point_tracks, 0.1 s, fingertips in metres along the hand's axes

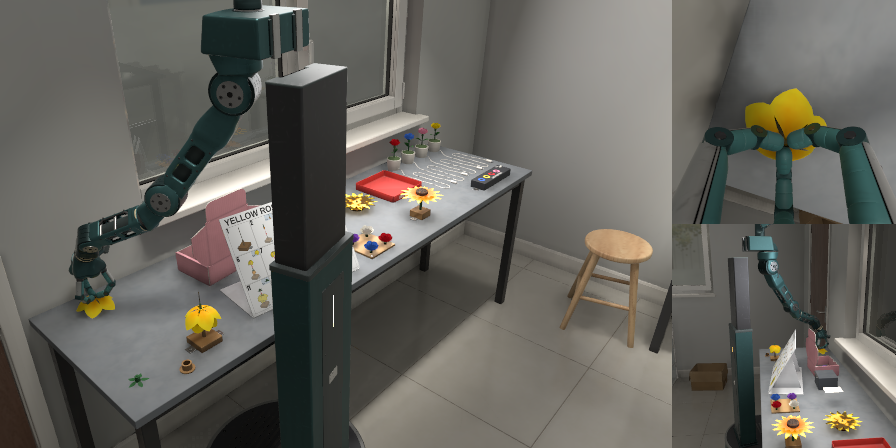R -713 220 1670, -1 89 46, 72 32 -61, 7, tips 0 -9 136, 11 7 136, -11 6 136. Base. Camera 996, 0 -89 -46
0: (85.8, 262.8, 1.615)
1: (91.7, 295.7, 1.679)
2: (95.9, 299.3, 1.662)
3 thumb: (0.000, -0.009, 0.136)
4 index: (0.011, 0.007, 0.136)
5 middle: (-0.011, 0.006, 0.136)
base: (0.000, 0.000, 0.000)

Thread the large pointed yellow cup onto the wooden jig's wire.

0: (86.3, 255.8, 1.600)
1: (92.8, 289.7, 1.661)
2: (95.9, 292.4, 1.649)
3 thumb: (0.000, -0.007, 0.134)
4 index: (0.005, 0.003, 0.132)
5 middle: (-0.005, 0.004, 0.132)
